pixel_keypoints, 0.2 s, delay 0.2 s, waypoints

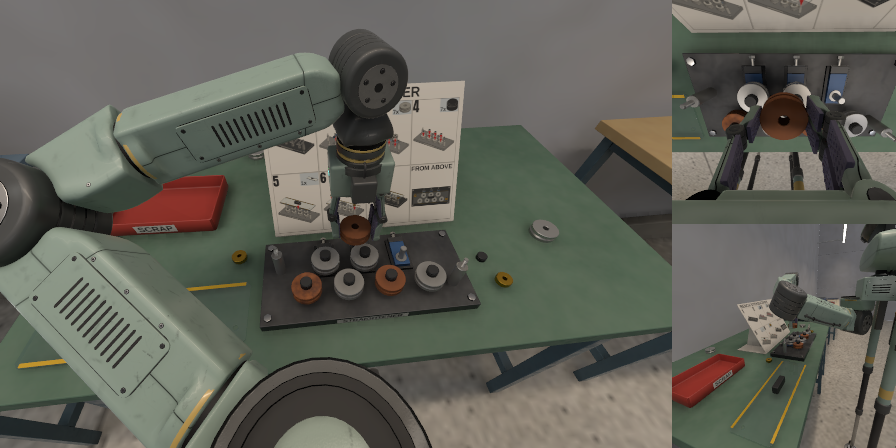R 33 4 477, 1 66 75, 99 -8 7, 53. Base. Head -7 49. Camera 496, 0 -66 -75

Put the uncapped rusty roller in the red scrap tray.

R447420536438503530473499529 B500500500
